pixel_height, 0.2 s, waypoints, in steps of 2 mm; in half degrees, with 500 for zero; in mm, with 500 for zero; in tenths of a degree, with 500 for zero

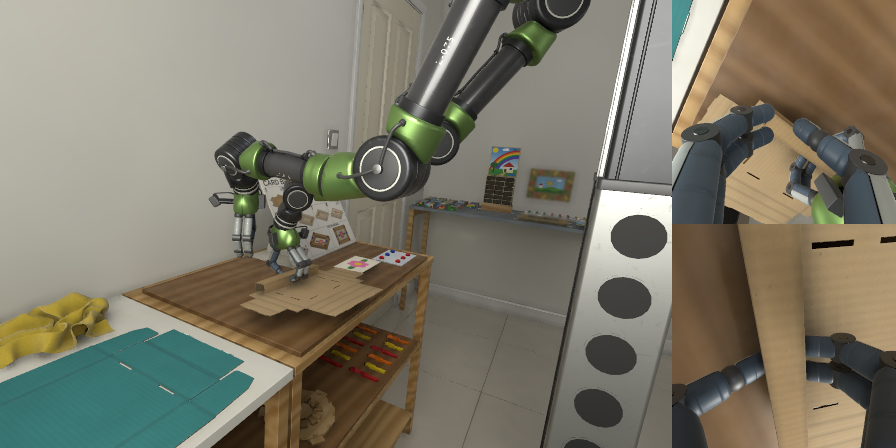R -98 366 933, 19 97 -14, 78 -23 -58, 24, tips 0 -20 128, 12 20 130, -12 20 130. L -197 267 872, 0 100 0, 2 0 100, 16, tips 0 17 145, 12 -17 147, -12 -16 147. Base. Camera 1195, 1 22 98, 100 -6 0

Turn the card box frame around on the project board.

R290286406505488507485t500512494i500489495m500489495 L246248464500500500501t500501500i500500500m500501500
